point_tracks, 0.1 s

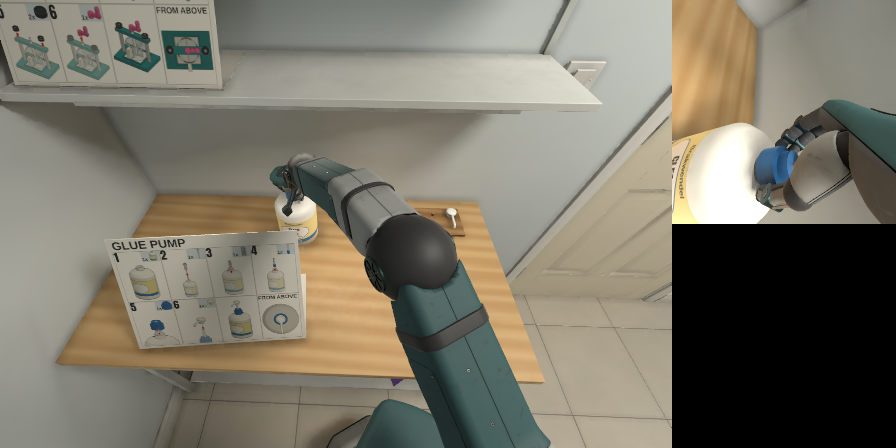R -126 -92 844, 19 33 93, -78 -52 34, 44, tips 15 16 125, 21 76 126, 4 76 125. Base. Head 34 50. Camera 779, 0 -64 -77
0: (275.9, 170.6, 0.733)
1: (299.6, 196.6, 0.833)
2: (283.4, 185.8, 0.855)
3: (0.015, 0.016, 0.125)
4: (0.021, 0.076, 0.126)
5: (0.004, 0.076, 0.125)
base: (0.000, 0.000, 0.000)
head: (0.593, 0.875)

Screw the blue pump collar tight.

0: (278.2, 165.6, 0.738)
1: (298.3, 196.6, 0.833)
2: (284.9, 185.0, 0.857)
3: (0.015, 0.015, 0.125)
4: (0.021, 0.070, 0.126)
5: (0.004, 0.071, 0.126)
head: (0.590, 0.873)
